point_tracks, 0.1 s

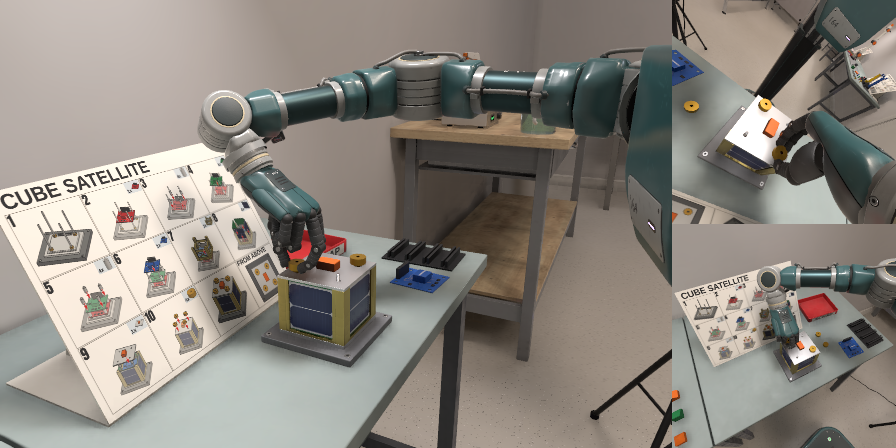R -59 53 791, 0 95 31, 88 15 -45, 17, tips 13 31 124, 23 64 125, 6 63 125, -10 43 56, -22 42 51. Base. Camera 420, -1 -95 -31
0: (292.5, 178.7, 0.754)
1: (283.7, 256.9, 0.799)
2: (305.4, 261.4, 0.782)
3: (0.013, 0.031, 0.124)
4: (0.023, 0.064, 0.125)
5: (0.006, 0.063, 0.125)
6: (-0.010, 0.043, 0.056)
7: (-0.022, 0.042, 0.051)
base: (0.000, 0.000, 0.000)

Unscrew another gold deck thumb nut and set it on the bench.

0: (293.6, 177.8, 0.757)
1: (287.8, 254.0, 0.808)
2: (303.5, 261.8, 0.779)
3: (0.013, 0.030, 0.124)
4: (0.023, 0.066, 0.125)
5: (0.006, 0.065, 0.125)
6: (-0.011, 0.042, 0.056)
7: (-0.021, 0.041, 0.051)
